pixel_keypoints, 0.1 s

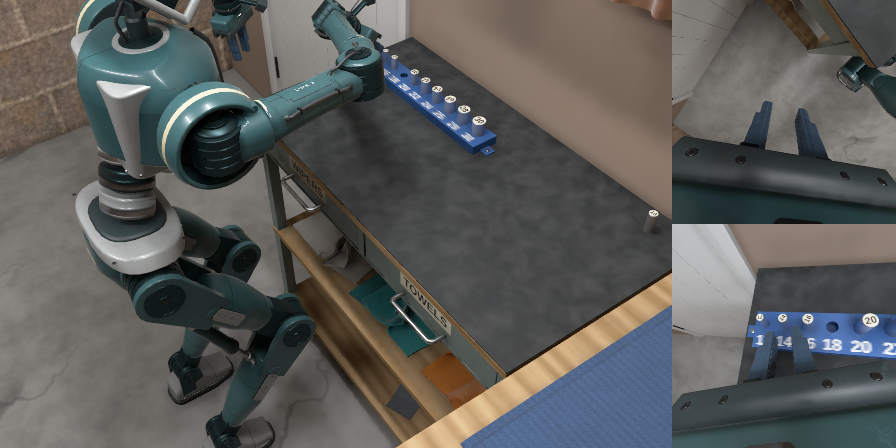R 92 -425 1827, 51 10 85, 74 45 -50, 19. L -235 -428 1887, 14 66 74, -44 71 -55, 30. Base. Camera 1884, -6 -70 -71

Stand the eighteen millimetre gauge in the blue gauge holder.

R510210497529230497541238497 L393178500 B500500500
